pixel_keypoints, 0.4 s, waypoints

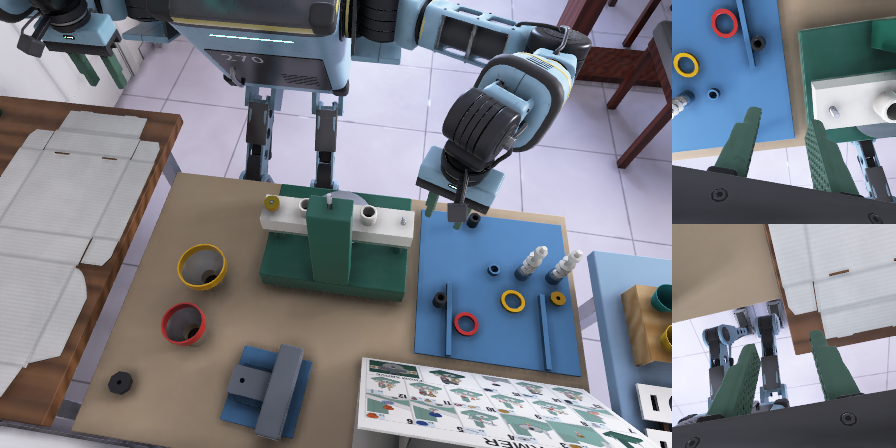R -423 -267 797, 1 50 87, -99 -12 8, 43. L 179 -15 713, 0 52 86, -87 -42 25, 39. Base. Camera 871, -1 -51 -86

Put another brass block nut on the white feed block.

R236195500 L710472542666518538698543535
